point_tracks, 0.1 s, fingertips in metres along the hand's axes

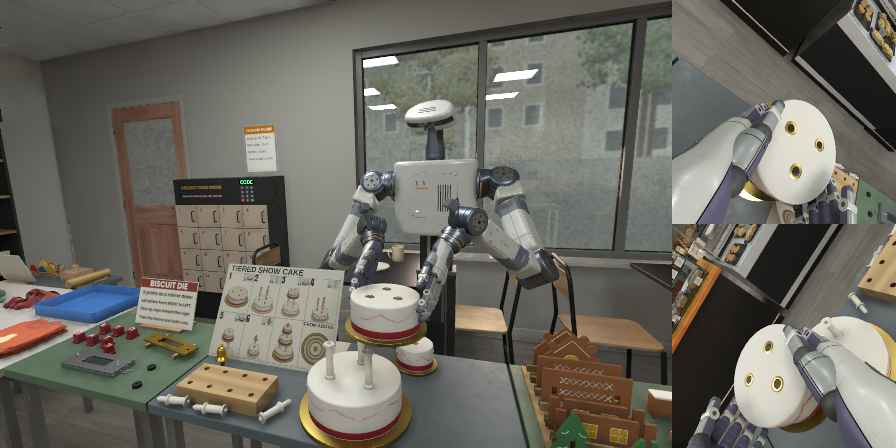R 130 136 844, 56 41 -72, -77 57 -28, 31, tips 55 104 74, 28 145 95, 4 154 101, -17 144 98, -39 121 88. L 151 128 820, -90 35 26, -9 -73 68, 30, tips 55 -104 74, 27 -144 95, 4 -155 101, -18 -144 98, -40 -123 85. Base. Camera 588, -4 -99 -16
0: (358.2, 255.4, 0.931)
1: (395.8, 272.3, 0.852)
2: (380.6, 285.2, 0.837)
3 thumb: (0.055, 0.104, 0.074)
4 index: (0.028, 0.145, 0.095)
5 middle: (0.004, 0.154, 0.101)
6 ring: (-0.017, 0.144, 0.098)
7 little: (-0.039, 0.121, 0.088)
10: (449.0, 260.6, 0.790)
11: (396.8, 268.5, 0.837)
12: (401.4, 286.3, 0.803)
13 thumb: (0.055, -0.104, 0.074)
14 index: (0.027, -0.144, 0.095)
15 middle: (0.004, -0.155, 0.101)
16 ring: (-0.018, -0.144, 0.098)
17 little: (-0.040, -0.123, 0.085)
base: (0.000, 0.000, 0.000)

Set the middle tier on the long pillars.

0: (349.2, 255.7, 0.937)
1: (382.8, 273.2, 0.852)
2: (372.0, 282.4, 0.842)
4 index: (0.026, 0.139, 0.102)
5 middle: (0.007, 0.137, 0.117)
6 ring: (-0.016, 0.140, 0.101)
7 little: (-0.040, 0.122, 0.085)
10: (427.6, 262.3, 0.791)
11: (378.3, 269.3, 0.846)
12: (379.3, 281.8, 0.823)
14 index: (0.027, -0.134, 0.106)
15 middle: (0.003, -0.142, 0.114)
16 ring: (-0.018, -0.143, 0.099)
